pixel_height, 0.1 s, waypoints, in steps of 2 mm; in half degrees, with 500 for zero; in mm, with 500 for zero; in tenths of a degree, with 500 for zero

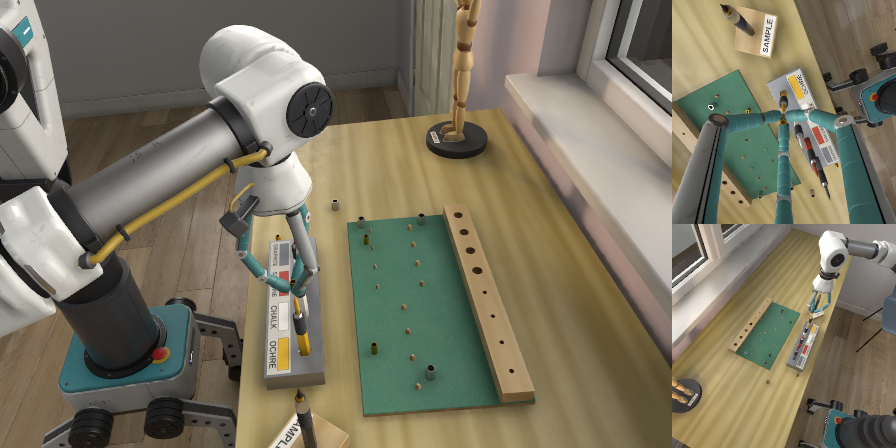R -96 496 463, 0 100 0, -61 0 79, 5, tips 0 -10 199, 7 4 199, -8 5 199. Base. Camera 1411, -5 65 76, 100 8 0

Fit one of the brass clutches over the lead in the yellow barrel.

R292293449501501500495t500505499i493496498m507496497 B500500500
